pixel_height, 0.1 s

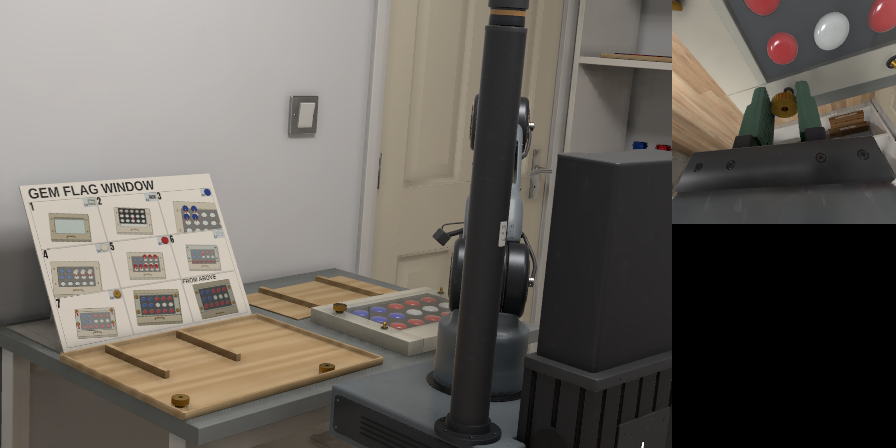R 323 476 2024, -1 100 -1, -56 0 83, 25. Base. Camera 561, 1 18 98, 100 -7 0

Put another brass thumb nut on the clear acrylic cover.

R482283078501498499496 B500500500
